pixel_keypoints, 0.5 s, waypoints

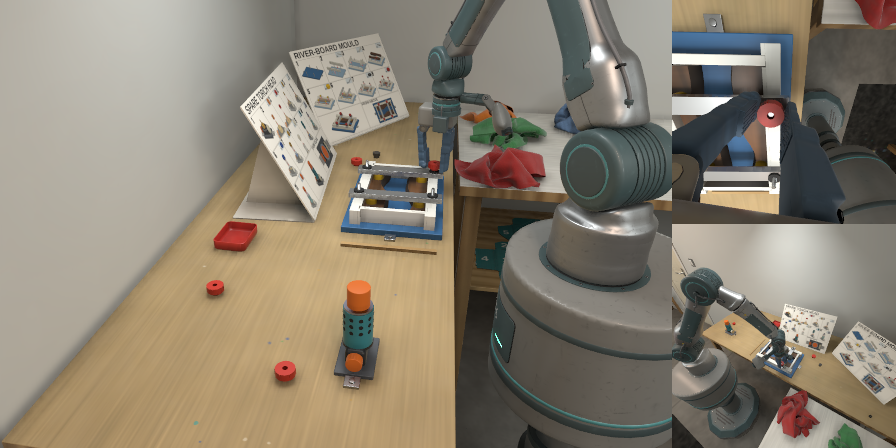R 255 -140 1344, 1 87 48, 90 20 -39, 31. Base. Camera 598, 0 -88 -48

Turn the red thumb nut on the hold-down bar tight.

R601342495597412494597417496 B500500500
